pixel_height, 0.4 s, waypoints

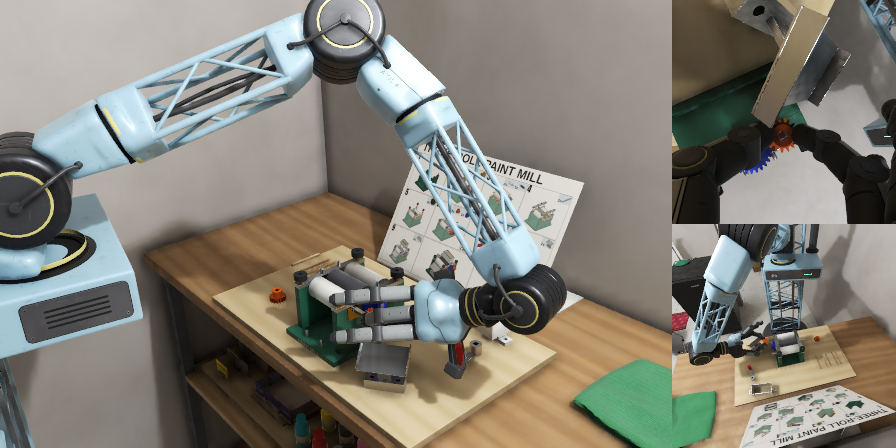R 40 610 959, -75 42 51, -66 -49 -57, 14, tips 0 -21 175, 30 97 176, 0 17 177, -30 95 176. Base. Camera 720, -2 41 91, 100 6 0

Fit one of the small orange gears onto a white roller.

R378320110501500498486t500519492i500500500m500470485r500500500 B500500500
